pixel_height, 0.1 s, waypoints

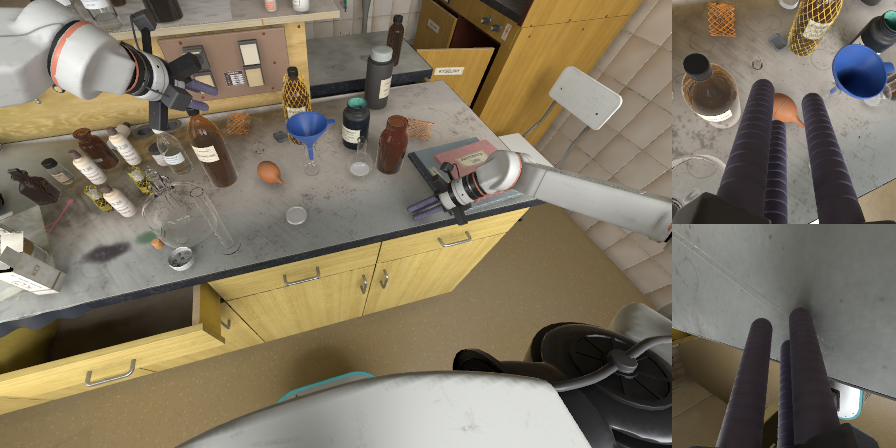R 223 611 470, -65 75 12, 52 32 79, 18. L -272 307 539, 20 64 74, 93 -37 7, 28. Camera 628, 0 82 57, 100 0 0

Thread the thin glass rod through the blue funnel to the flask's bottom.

R413213016499501500501 L204094321499500500500
